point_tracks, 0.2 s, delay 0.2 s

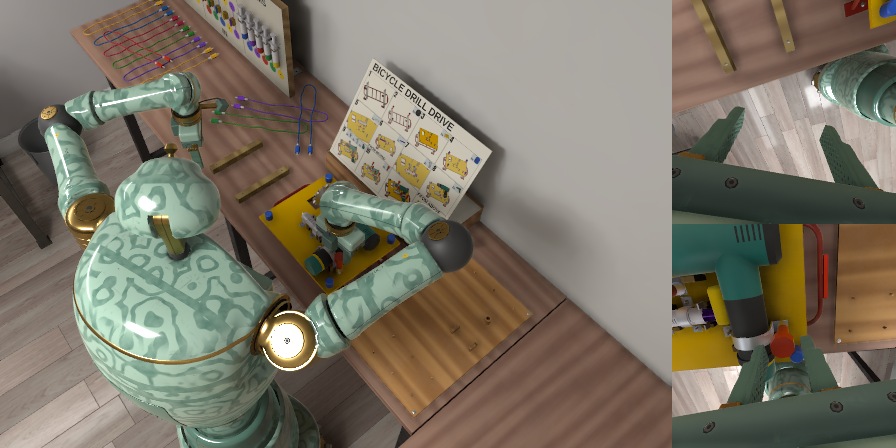R 10 71 1391, 0 56 83, 72 57 -39, 36. L -352 -188 1486, 1 56 83, 13 82 -56, 81. Base. Camera 1349, 0 -56 -83
0: (339.4, 224.5, 1.292)
1: (330.9, 245.8, 1.402)
2: (347.5, 259.5, 1.380)
10: (187.7, 116.6, 1.387)
11: (197.9, 164.9, 1.458)
12: (198.0, 135.5, 1.515)
base: (0.000, 0.000, 0.000)

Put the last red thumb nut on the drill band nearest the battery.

0: (367.9, 215.7, 1.284)
1: (354.4, 238.3, 1.392)
2: (374.7, 248.7, 1.377)
10: (187.8, 116.6, 1.387)
11: (197.9, 165.0, 1.458)
12: (198.1, 135.6, 1.514)
